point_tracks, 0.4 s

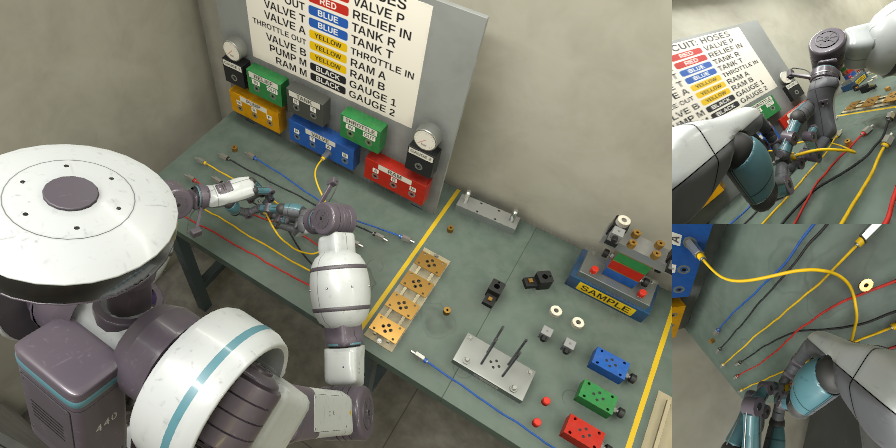R -193 -34 1436, -94 -24 23, 11 42 90, 1, tips 22 44 153, 25 74 154, 9 56 78. L -202 -47 1453, 47 32 83, -76 61 20, 1, tips 25 -45 132, 27 -76 135, 9 -56 78. Base. Camera 2067, 2 -59 -80
0: (305.0, 221.1, 1.409)
1: (263.1, 208.8, 1.427)
2: (264.8, 212.1, 1.445)
3: (0.022, 0.044, 0.153)
4: (0.025, 0.074, 0.154)
5: (0.009, 0.056, 0.078)
10: (234.6, 190.0, 1.354)
11: (259.0, 208.5, 1.455)
12: (264.6, 203.8, 1.451)
13: (0.025, -0.045, 0.132)
14: (0.027, -0.076, 0.135)
15: (0.009, -0.056, 0.078)
base: (0.000, 0.000, 0.000)

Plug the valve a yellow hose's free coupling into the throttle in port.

0: (305.3, 221.3, 1.408)
1: (263.5, 209.0, 1.427)
2: (265.1, 212.2, 1.445)
3: (0.027, 0.066, 0.145)
4: (0.028, 0.053, 0.147)
10: (234.4, 189.5, 1.354)
11: (258.6, 208.2, 1.455)
12: (264.5, 203.3, 1.450)
13: (0.025, -0.044, 0.132)
14: (0.027, -0.077, 0.135)
